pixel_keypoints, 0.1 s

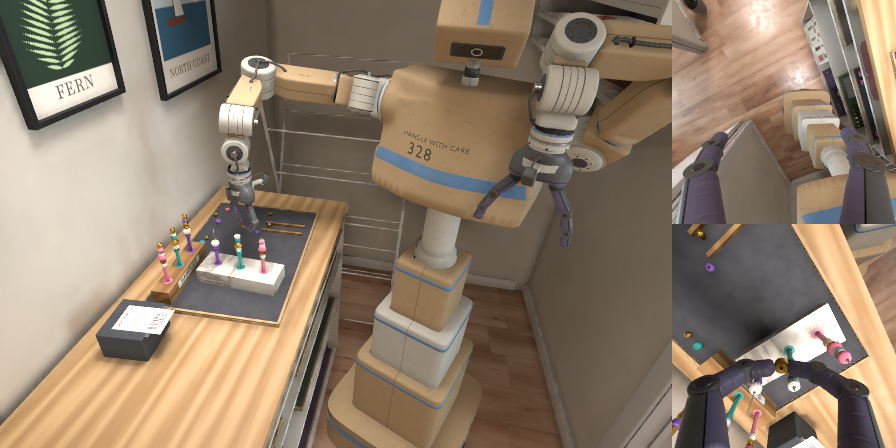R -251 10 1149, -2 84 54, 67 42 -61, 11, tips 0 -17 130, 0 11 130. L 326 3 731, -4 84 54, -82 -34 46, 126, tips 0 75 146, 0 -74 147. Base. Camera 806, 4 -84 -54

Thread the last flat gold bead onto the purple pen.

R382441482385496481388501486t500502499i500496499 L703408499642481499727523500 B500500500
